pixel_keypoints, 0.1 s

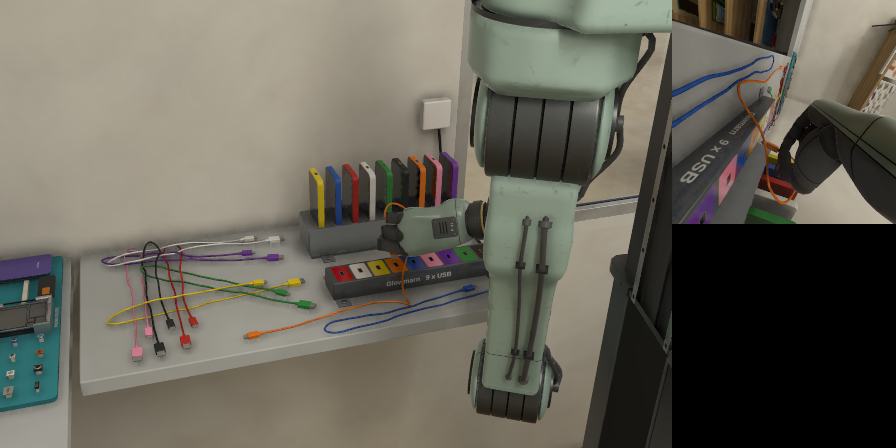R 99 20 1390, -50 -4 87, -86 18 -48, 0, tips 23 49 129, 25 63 131, 8 54 75, -14 52 67. Camera 1612, -1 -88 -47

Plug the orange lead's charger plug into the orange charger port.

R594521500558514500549517500t502517490i504483489m500501499r500501499
